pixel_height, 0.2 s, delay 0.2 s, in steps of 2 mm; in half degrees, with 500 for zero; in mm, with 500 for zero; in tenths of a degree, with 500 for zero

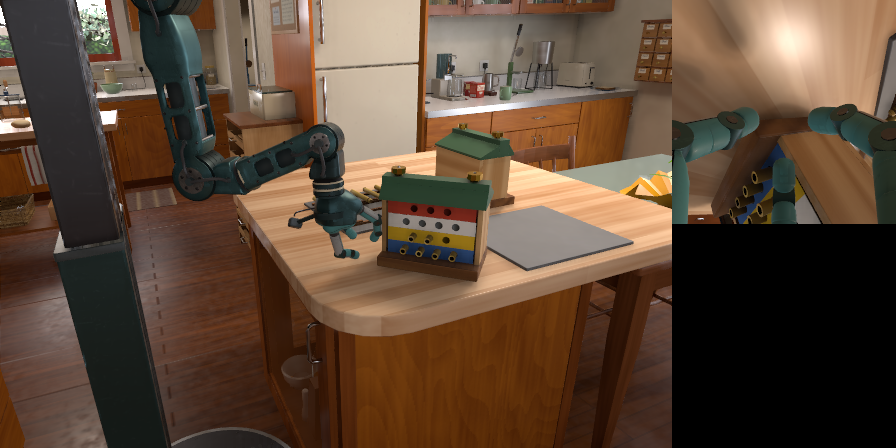R 36 409 933, 40 80 45, 40 -59 70, 43, tips 0 -30 152, 25 15 152, -26 15 152. Base. Camera 1377, -1 37 93, 100 3 0

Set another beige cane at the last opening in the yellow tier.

R339223482524546514501t500500500i500500500m500500500
